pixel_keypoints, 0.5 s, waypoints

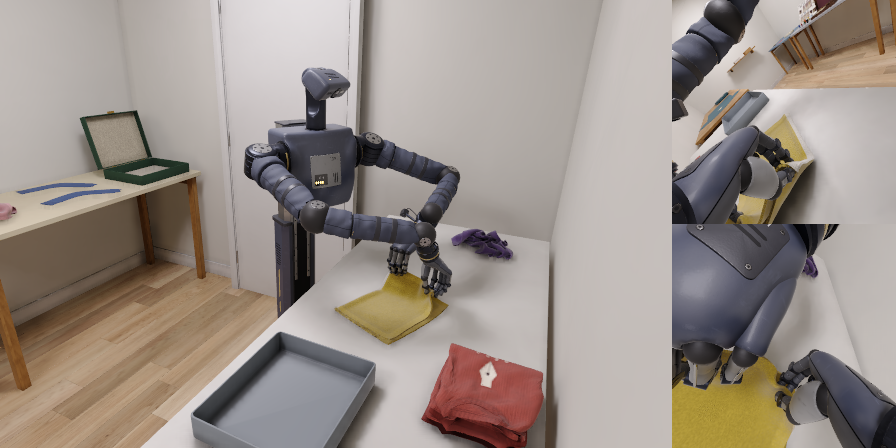R 289 211 1365, -18 95 24, 79 -1 61, 1, tips 17 45 121, 21 61 126, 4 59 125, -13 55 122, -28 56 109. L 201 152 1445, -14 95 27, 77 -6 63, 0, tips 18 -44 122, 24 -59 126, 3 -57 126, -13 -50 122, -27 -53 109. Base. Camera 742, 2 -93 -36

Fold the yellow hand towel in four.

R600550513589603513591603509t501511495i499488495m500496498r500503500l500504501 L566516500t500478488i496518493m501509495r500499500l500500500 B500500500
